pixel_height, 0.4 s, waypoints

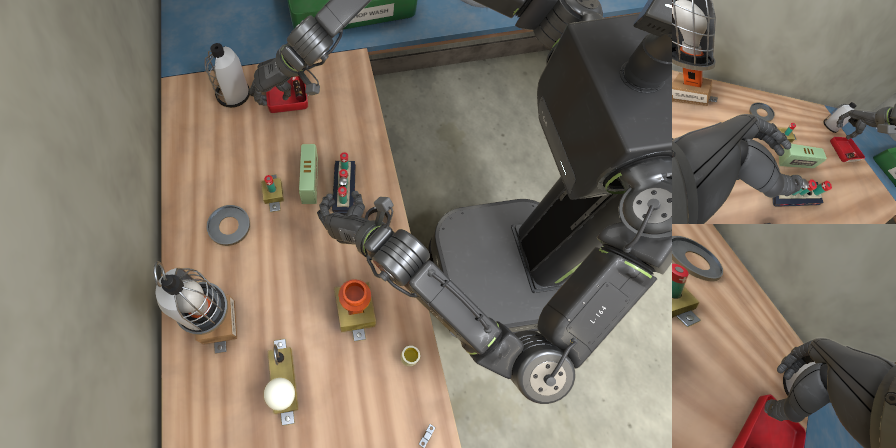R -173 856 694, -2 98 19, -99 0 -13, 36, tips 12 15 105, 20 63 105, 6 63 105, -8 33 55, -18 33 49. L -18 796 404, 2 45 89, 96 -24 10, 35, tips 13 -16 105, 20 -63 105, 6 -63 105, -8 -34 55, -18 -33 50. Base. Camera 959, -3 91 40, 100 4 0

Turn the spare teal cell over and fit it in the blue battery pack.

R266161098495468499499t500500500i500500501m500500500r500500500l500499501 L344196226538480459499t500500500i500500500m500500500r500500500l500500500 B500500500
